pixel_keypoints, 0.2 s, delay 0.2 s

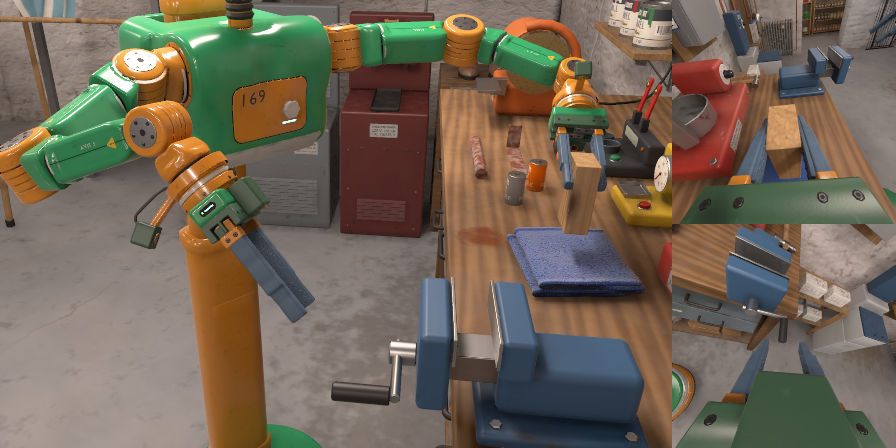R -39 81 657, 62 78 2, -11 12 -99, 44. L 364 -63 935, -14 79 -59, -99 -7 14, 34. Camera 1435, 0 -89 -46

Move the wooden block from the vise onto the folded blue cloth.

R388480500466605500455628500 L736377514726463516758465517
